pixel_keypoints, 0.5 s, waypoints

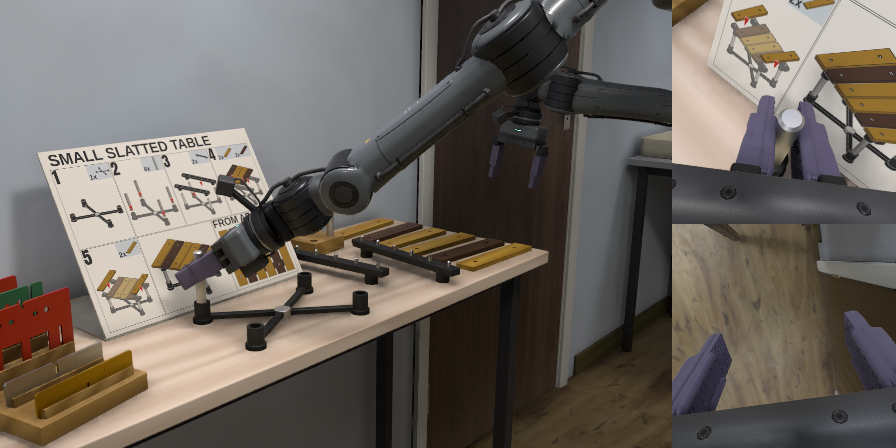R 402 -105 1702, -16 96 23, -71 -27 65, 94. L -219 77 1128, -83 49 25, 14 -24 96, 18. Base. Camera 415, 0 -97 -24

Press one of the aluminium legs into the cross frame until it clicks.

R688351500698438500655421500 L419512499358569492354575507 B500500500
